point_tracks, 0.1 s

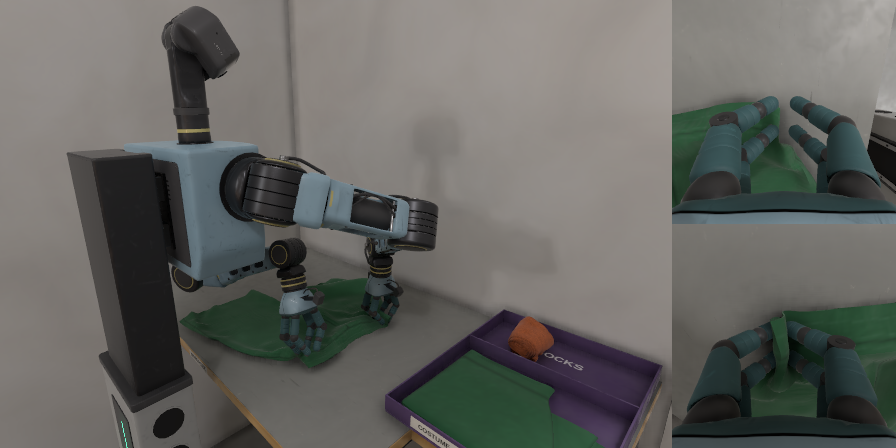R 127 267 1101, 2 96 27, -87 15 -47, 2, tips 18 -11 129, 19 7 128, -19 8 128, -19 -10 129. L -68 282 887, 20 98 -3, -72 13 -68, 11, tips 19 14 131, 19 -13 131, -19 -13 131, -19 13 131. Base. Camera 574, -3 -96 -27
0: (379.7, 277.6, 1.068)
1: (382.4, 315.4, 1.106)
2: (376.2, 317.5, 1.096)
3: (0.018, -0.011, 0.129)
4: (0.019, 0.007, 0.128)
5: (-0.019, 0.008, 0.128)
6: (-0.019, -0.010, 0.129)
10: (295.3, 294.4, 0.890)
11: (300.3, 348.1, 0.876)
12: (310.6, 343.5, 0.897)
13: (0.019, 0.014, 0.131)
14: (0.019, -0.013, 0.131)
15: (-0.019, -0.013, 0.131)
16: (-0.019, 0.013, 0.131)
base: (0.000, 0.000, 0.000)

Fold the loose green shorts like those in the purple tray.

0: (379.7, 278.5, 1.069)
1: (382.1, 316.4, 1.106)
2: (376.4, 318.3, 1.097)
3: (0.018, -0.001, 0.125)
4: (0.019, -0.008, 0.121)
5: (-0.019, -0.007, 0.121)
6: (-0.019, 0.007, 0.121)
10: (295.9, 286.2, 0.907)
11: (300.3, 338.8, 0.895)
12: (310.8, 334.0, 0.918)
14: (0.019, -0.015, 0.131)
15: (-0.019, -0.015, 0.131)
16: (-0.019, 0.015, 0.131)
